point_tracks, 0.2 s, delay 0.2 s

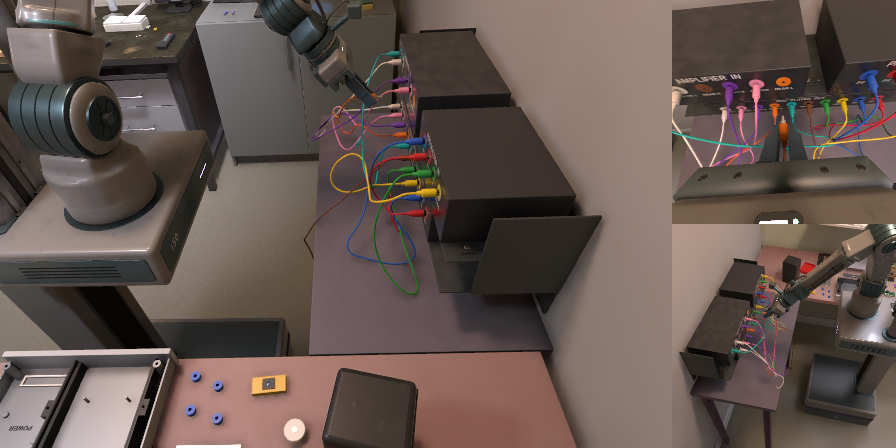R 65 -250 812, 67 53 53, 1 70 -71, 11. Base. Camera 1427, -4 -71 -70
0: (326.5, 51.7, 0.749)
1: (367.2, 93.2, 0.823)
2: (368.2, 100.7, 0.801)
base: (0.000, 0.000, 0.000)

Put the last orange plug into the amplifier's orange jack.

0: (331.9, 52.8, 0.750)
1: (372.2, 95.5, 0.820)
2: (373.0, 100.3, 0.806)
